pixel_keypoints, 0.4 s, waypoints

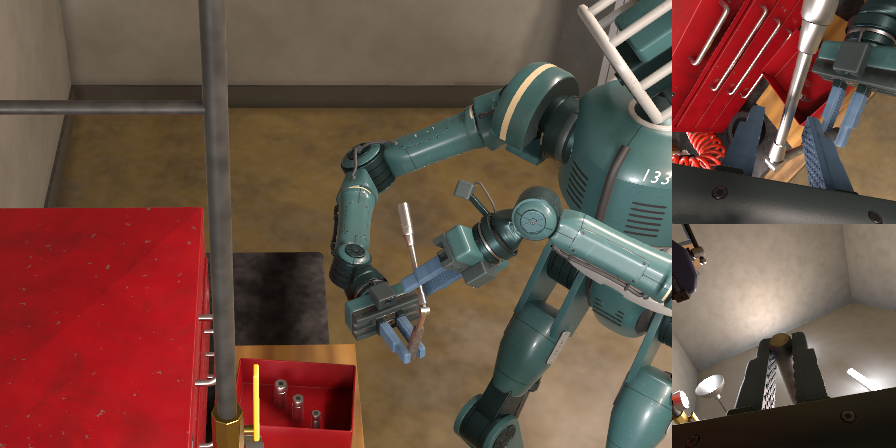R 115 193 1702, 44 59 -68, 90 -30 32, 15. L 120 89 1619, -74 50 46, 61 21 76, 34. Camera 1426, 4 -76 -65

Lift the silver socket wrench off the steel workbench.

R538613500568691501580684499 L647530500585592492578589508
